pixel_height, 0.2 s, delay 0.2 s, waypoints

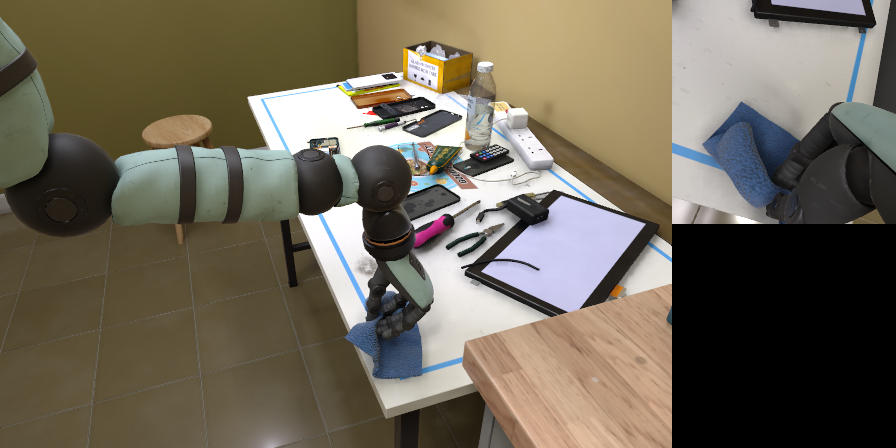R 31 538 539, -48 88 -2, 87 48 4, 0, tips 14 39 125, 21 50 125, 5 49 126, -11 47 122, -28 48 110. Camera 586, -3 57 82, 100 6 0

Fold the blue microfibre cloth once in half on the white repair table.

R353322038501500470500t503517494i499491496m500494497r500500500l500500500
